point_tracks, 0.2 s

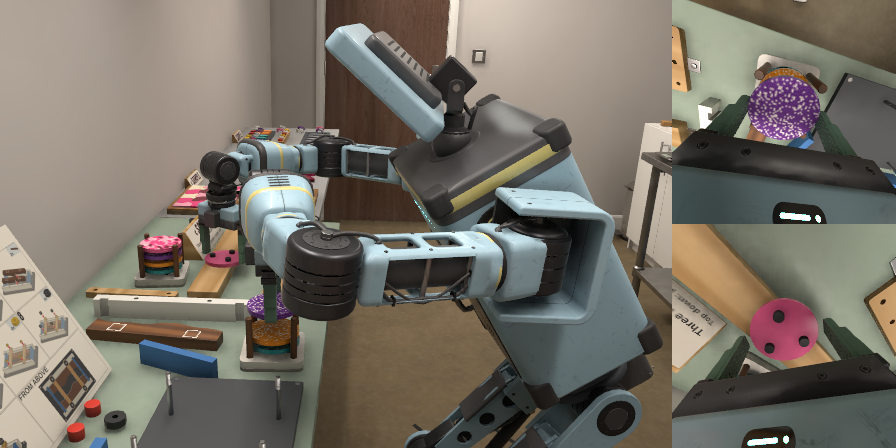R -266 69 1534, -1 95 32, 85 18 -50, 104. L -112 140 1144, -1 95 32, 1 32 -95, 91. Base. Camera 604, 2 -95 -32
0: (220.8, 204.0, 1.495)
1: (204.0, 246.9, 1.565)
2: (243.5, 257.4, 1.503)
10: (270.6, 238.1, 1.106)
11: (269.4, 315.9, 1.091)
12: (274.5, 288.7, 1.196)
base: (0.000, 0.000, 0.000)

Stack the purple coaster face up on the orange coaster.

0: (221.0, 205.8, 1.496)
1: (204.2, 248.7, 1.566)
2: (243.7, 259.2, 1.504)
10: (270.7, 244.1, 1.109)
11: (269.8, 320.4, 1.099)
12: (274.4, 295.3, 1.195)
